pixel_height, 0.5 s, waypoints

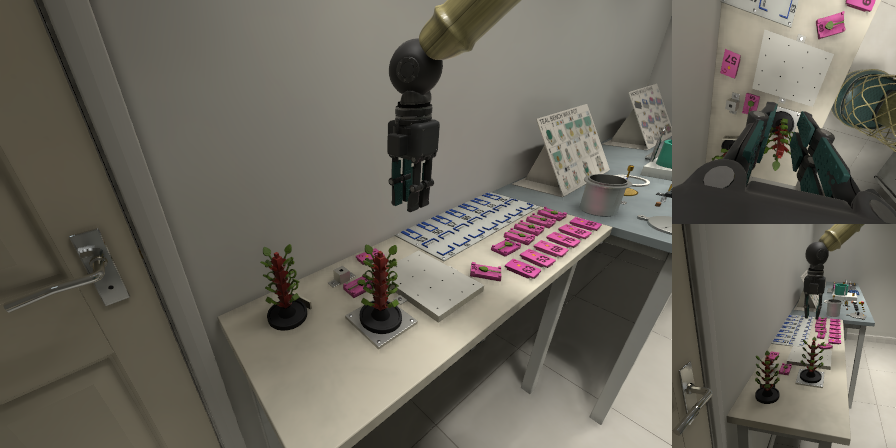R 131 253 587, 0 100 0, 58 0 -82, 30. Camera 506, -3 46 89, 100 7 0

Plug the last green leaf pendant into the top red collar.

R409195255500500499500
